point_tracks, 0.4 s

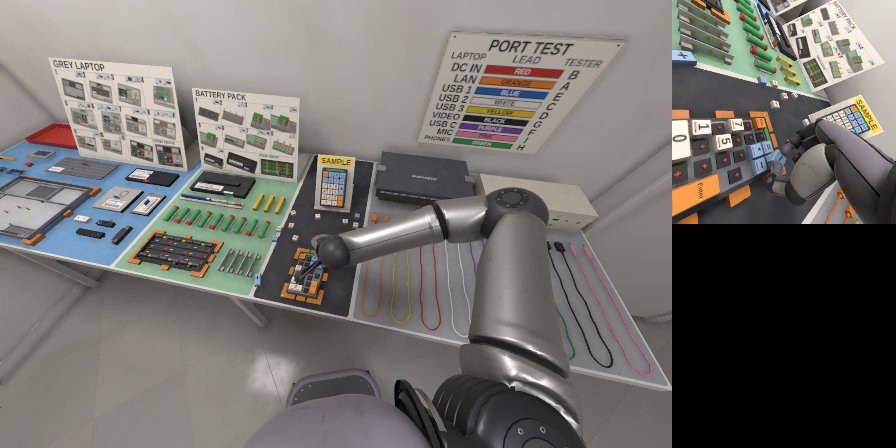R -44 98 640, 1 62 78, -35 -73 58, 6, tips 15 25 91, 15 50 92, 6 37 56, -8 35 50. Base. Head -8 52. Camera 612, 0 -61 -79
0: (316.8, 232.8, 0.546)
1: (321.1, 261.2, 0.633)
2: (318.3, 253.7, 0.648)
3: (0.015, 0.025, 0.091)
4: (0.015, 0.050, 0.092)
5: (0.006, 0.037, 0.056)
6: (-0.008, 0.035, 0.050)
base: (0.000, 0.000, 0.000)
head: (-0.140, 0.909)

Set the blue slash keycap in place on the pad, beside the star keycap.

0: (302.1, 235.9, 0.549)
1: (305.8, 262.8, 0.638)
2: (307.7, 256.8, 0.650)
3: (0.014, 0.028, 0.090)
4: (0.016, 0.046, 0.090)
